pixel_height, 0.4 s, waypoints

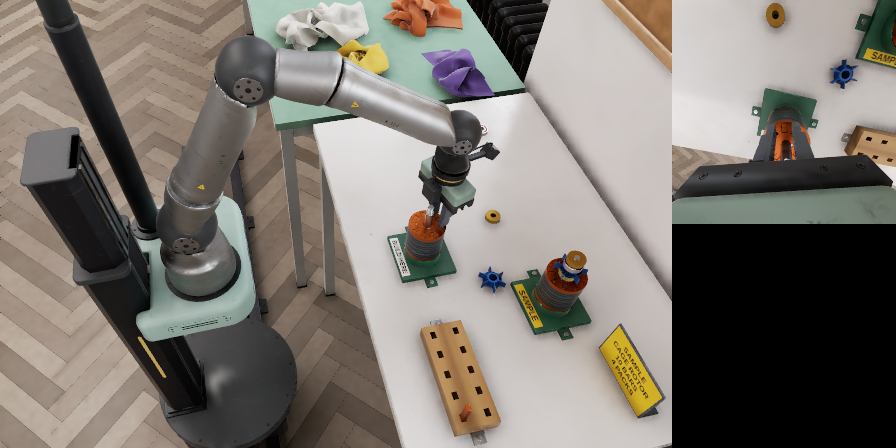R 206 852 685, 0 100 0, 50 0 -86, 22. Base. Camera 976, 0 79 61, 100 0 0

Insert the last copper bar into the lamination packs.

R443197185500498500500 B500500500
